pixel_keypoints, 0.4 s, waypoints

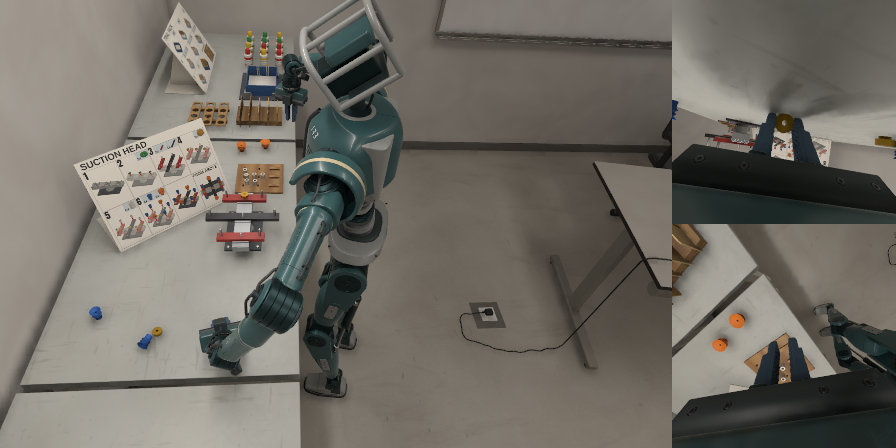R -171 -405 1656, -8 69 72, 94 30 -18, 14. L -326 280 1231, -30 -15 94, -95 17 -27, 23. Base. Camera 1970, 7 -69 -72

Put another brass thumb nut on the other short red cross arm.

R455297500 L387661493378639495390634493 B500500500
